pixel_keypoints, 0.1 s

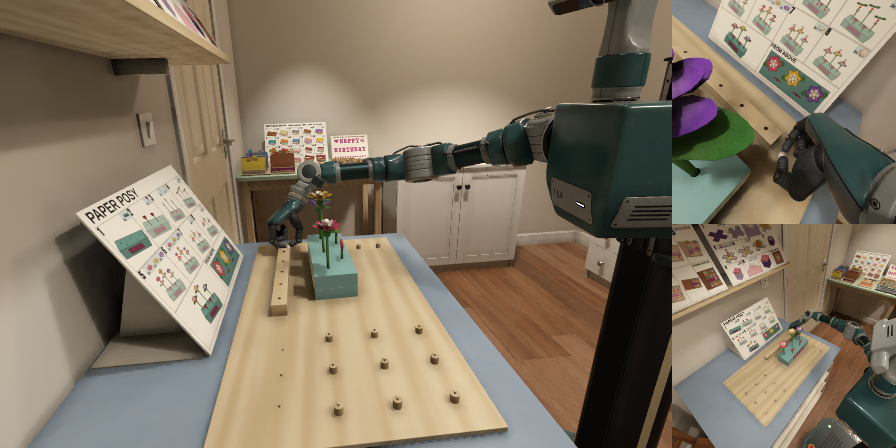R -134 70 1003, 16 98 8, -90 17 -41, 1, tips 17 34 106, 18 57 109, 6 44 68, -10 41 61, -21 40 55. Base. Camera 404, -3 -95 -32

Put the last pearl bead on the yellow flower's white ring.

R444462495453526493448527496t500503498i500497498m500500501r500500500l500500500
